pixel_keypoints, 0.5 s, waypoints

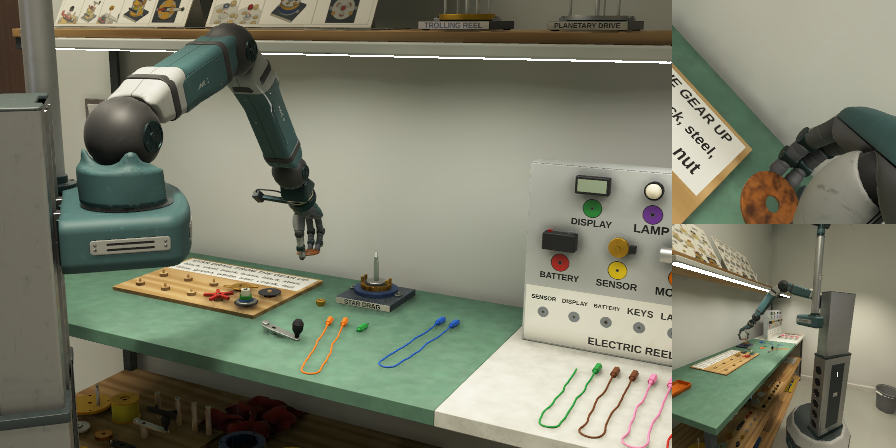R -64 60 1988, 1 97 25, 39 -23 89, 48, tips 15 14 124, 24 77 126, 6 78 125. Base. Camera 1462, 0 -97 -23

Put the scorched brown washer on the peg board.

R387486507386566509392555505t500506499i499495500m500497499 B500500500
